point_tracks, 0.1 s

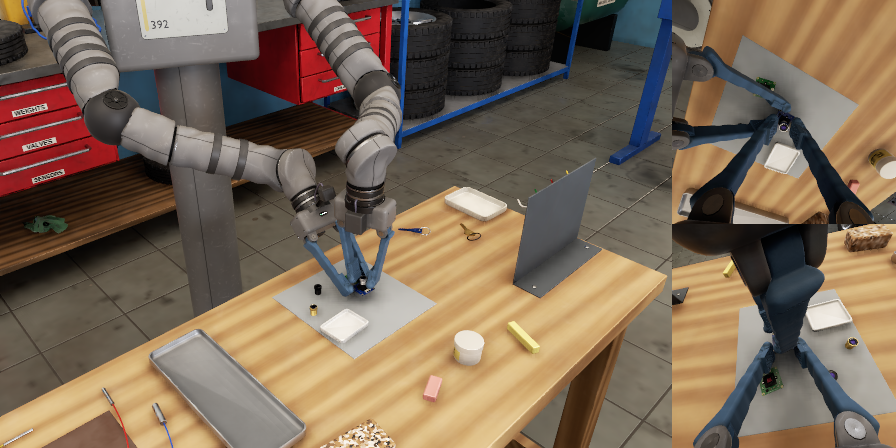R 36 109 1120, 50 85 -17, -76 34 -55, 31. L 50 95 1094, 1 86 51, 88 24 -41, 20. Camera 1414, 0 -86 -52
0: (322.6, 226.6, 1.141)
1: (364.3, 276.1, 1.134)
2: (344.1, 286.7, 1.107)
10: (363.6, 218.2, 1.032)
11: (372.4, 278.0, 1.085)
12: (352.9, 272.0, 1.102)

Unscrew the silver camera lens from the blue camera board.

0: (322.5, 226.6, 1.141)
1: (358.3, 279.2, 1.126)
2: (350.3, 283.4, 1.115)
10: (363.8, 218.2, 1.032)
11: (367.5, 276.5, 1.089)
12: (357.7, 273.5, 1.098)
